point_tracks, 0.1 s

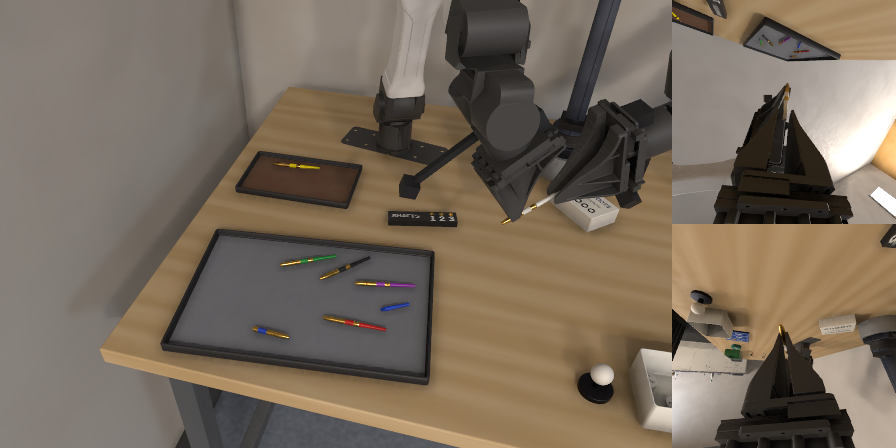R 230 -15 752, 59 63 51, -18 -51 84, 5. L 292 -41 751, -93 36 3, 23 66 -72, 16. Camera 1398, 0 -77 -64
0: (467.6, 147.2, 0.691)
1: (514.8, 216.2, 0.741)
2: (506.4, 206.5, 0.763)
10: (645.3, 158.8, 0.748)
11: (565.6, 200.7, 0.738)
12: (551.3, 183.5, 0.764)

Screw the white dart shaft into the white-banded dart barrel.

0: (467.7, 147.1, 0.691)
1: (514.0, 215.3, 0.743)
2: (507.2, 207.4, 0.761)
10: (638.3, 151.5, 0.755)
11: (564.9, 201.4, 0.744)
12: (549.8, 178.9, 0.757)
